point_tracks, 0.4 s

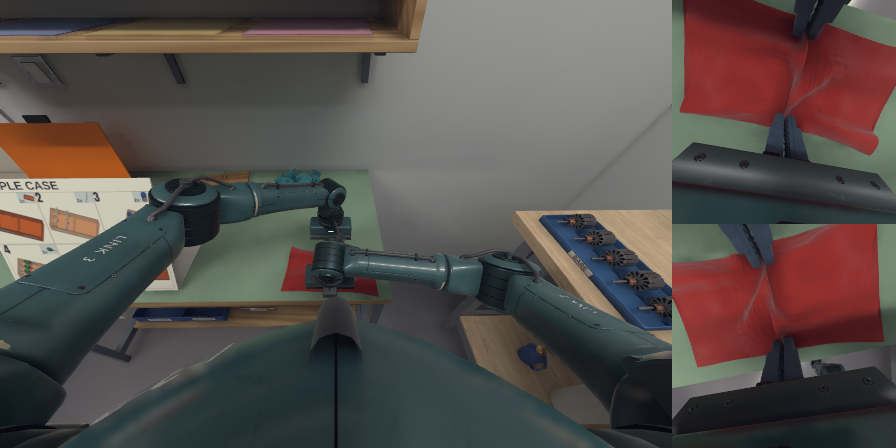R -14 169 604, -1 48 87, 100 1 0, 4. L -15 85 679, -1 77 64, -100 0 -1, 4. Base. Head 0 48. Camera 577, 0 -67 -74
0: (329.1, 272.8, 0.499)
1: (325.5, 285.7, 0.604)
2: (334.3, 285.8, 0.604)
10: (329.7, 220.6, 0.602)
11: (326.1, 251.2, 0.679)
12: (334.0, 251.2, 0.680)
base: (0.000, 0.000, 0.000)
head: (0.000, 0.837)

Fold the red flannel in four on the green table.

0: (329.2, 273.1, 0.501)
1: (325.9, 286.2, 0.606)
2: (333.3, 286.2, 0.606)
10: (330.1, 221.0, 0.604)
11: (326.0, 251.5, 0.681)
12: (334.3, 251.6, 0.681)
